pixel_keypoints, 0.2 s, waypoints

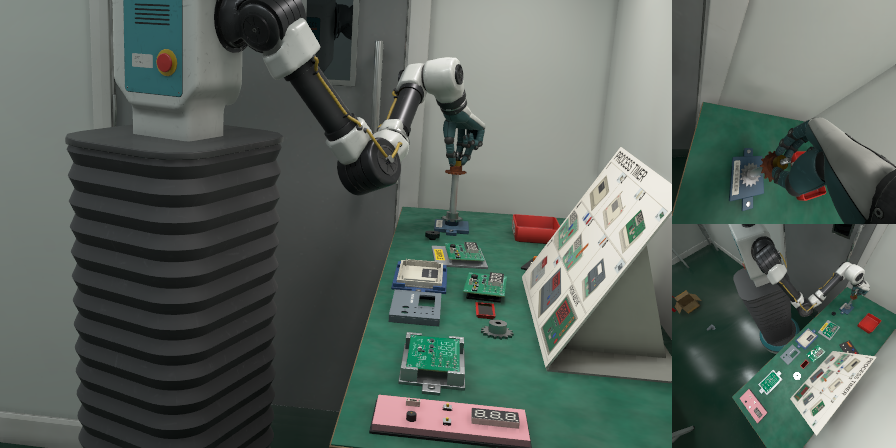R 278 -149 1843, -4 97 25, 64 -17 75, 16, tips 15 31 124, 23 62 124, 6 63 124, -10 41 64, -21 39 58. Base. Camera 464, 4 -97 -25

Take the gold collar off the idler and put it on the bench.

R623323499616401503621400496t501511497i500497499m500497499r500500497l501500498 B500500500
